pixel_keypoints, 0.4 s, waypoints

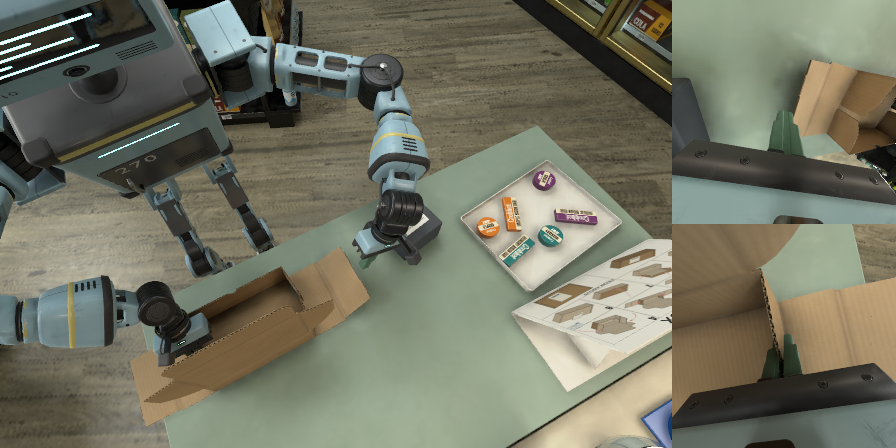R -303 323 874, 29 79 55, -88 44 -16, 2. L 70 94 917, -29 61 74, -83 22 -51, 0. Base. Camera 1703, -7 -47 -88

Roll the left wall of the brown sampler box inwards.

R343658507373704505366709507 L538531538517573534523570534 B500500500
